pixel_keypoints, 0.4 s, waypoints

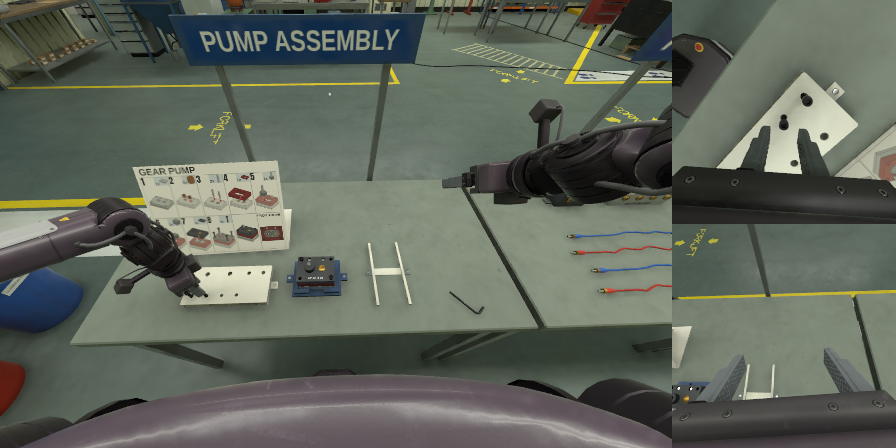R 280 -89 464, -8 -11 99, 99 -9 7, 92. L -383 174 618, 0 62 78, -63 -61 49, 32. Base. Camera 676, 0 -62 -78

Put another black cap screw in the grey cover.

R686426500 L342569534362590525367607532 B500500500
